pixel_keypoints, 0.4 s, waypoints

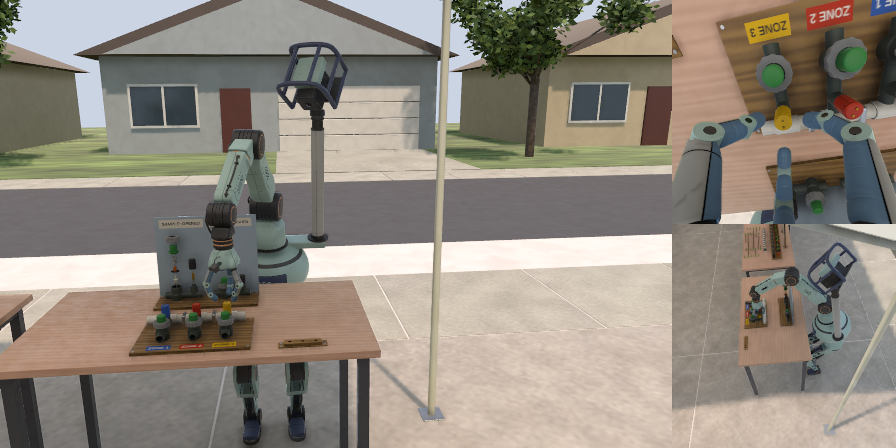R -335 216 1581, 0 97 23, -82 -13 56, 49, tips 0 -33 147, 28 16 146, -28 17 147. Base. Camera 685, -1 -97 -23

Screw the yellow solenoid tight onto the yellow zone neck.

R379513483391570495371570470t500500500i500500500m500500500 B501500501
